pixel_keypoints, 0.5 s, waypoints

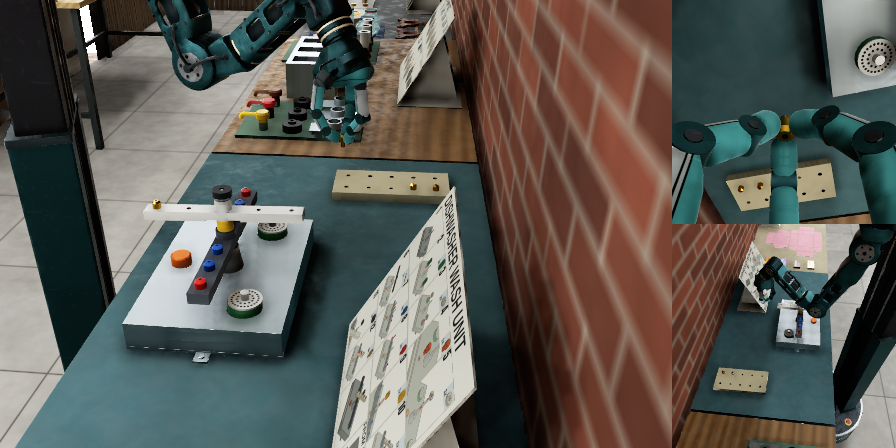R 13 -153 1162, 0 87 49, -66 -36 65, 8, tips 0 -12 152, 11 7 151, -11 6 152. Base. Camera 1504, 0 -87 -49

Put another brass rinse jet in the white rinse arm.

R424280447429392451425385449t500513494i485492491m515492491 B500500500
